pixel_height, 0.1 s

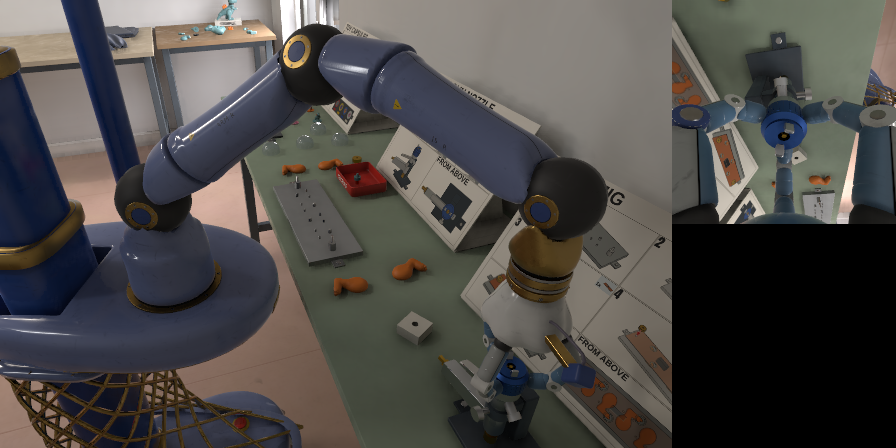R 202 468 368, 0 100 0, -94 0 33, 38, tips 0 -27 133, 23 14 133, -23 14 133. Base. Camera 605, 0 55 83, 100 1 0

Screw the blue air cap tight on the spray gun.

R507378137500474500503t500499499i502501499m499501499 B500500500
